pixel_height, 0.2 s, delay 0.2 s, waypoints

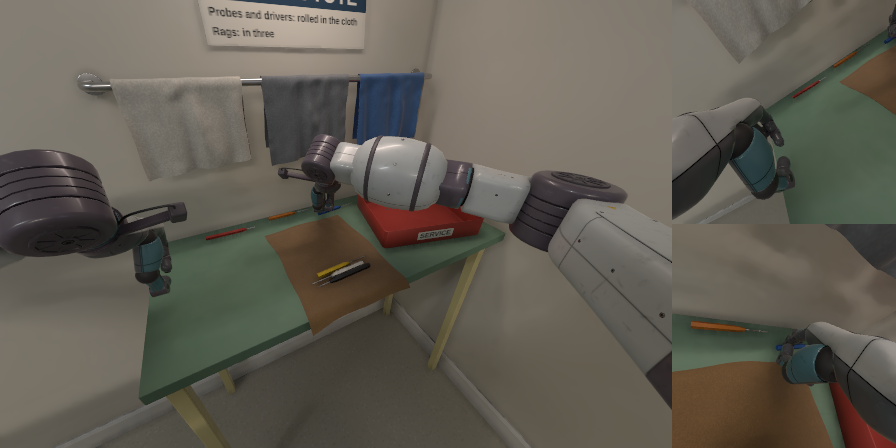R -36 411 660, -1 100 -4, 13 4 99, 0, tips 44 95 117, 41 137 149, 7 50 80. L -321 342 337, 0 100 1, 48 1 -88, 10, tips 24 -37 133, 26 -80 135, 9 -54 93. Base. Head -17 33. Camera 438, 0 54 84, 100 0 0

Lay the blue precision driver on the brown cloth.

R323220026499499500500t501500501i500496502m500500500 L165278096t500500500i500500500m500500500 B500500500 E499498
